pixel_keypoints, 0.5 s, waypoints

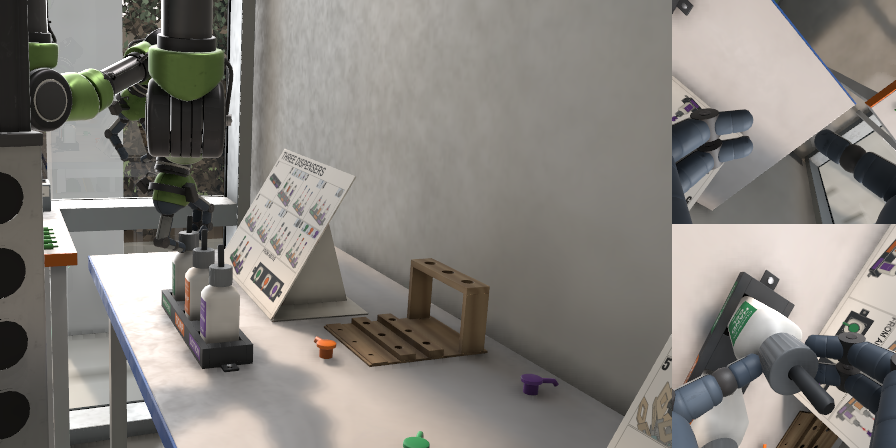R -265 39 1415, 14 84 53, 45 -53 72, 30, tips 0 -23 128, 12 24 130, -12 23 130. L -417 -130 1624, -5 98 20, -90 -13 41, 45, tips 0 32 130, 12 -31 131, -12 -31 131. Base. Camera 464, 5 -98 -20

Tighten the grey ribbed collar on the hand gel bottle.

R331440532347537513364527482t500510496i500491496m500492497 L301319500289403499312408501t500500500i500500499m500500499 B500500500
